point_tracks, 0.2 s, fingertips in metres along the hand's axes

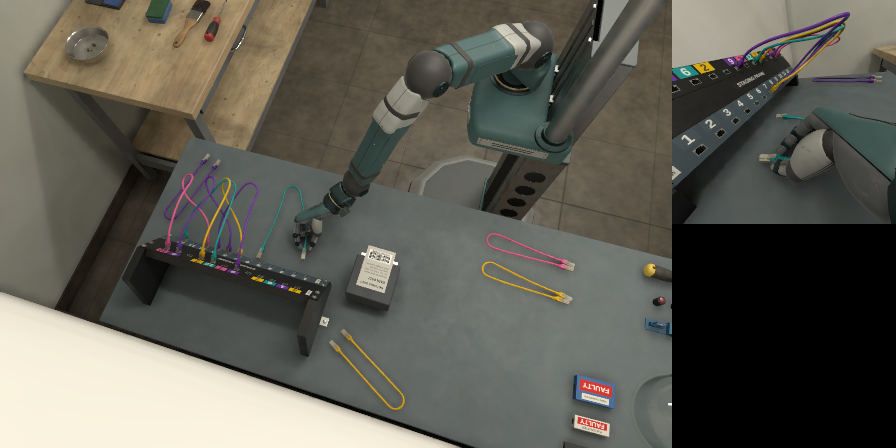R -89 64 1311, -15 94 31, -97 -20 15, 2, tips 13 35 124, 17 58 125, 6 45 63. Base. Camera 2090, -5 -38 -93
0: (309.2, 205.3, 1.275)
1: (307.2, 246.4, 1.310)
2: (299.9, 244.8, 1.313)
3 thumb: (0.013, 0.035, 0.124)
4 index: (0.017, 0.058, 0.125)
5 middle: (0.006, 0.045, 0.063)
base: (0.000, 0.000, 0.000)

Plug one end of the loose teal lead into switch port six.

0: (309.0, 205.6, 1.277)
1: (306.6, 246.5, 1.312)
2: (299.9, 245.0, 1.315)
3 thumb: (0.015, 0.041, 0.123)
4 index: (0.017, 0.052, 0.123)
5 middle: (0.006, 0.045, 0.064)
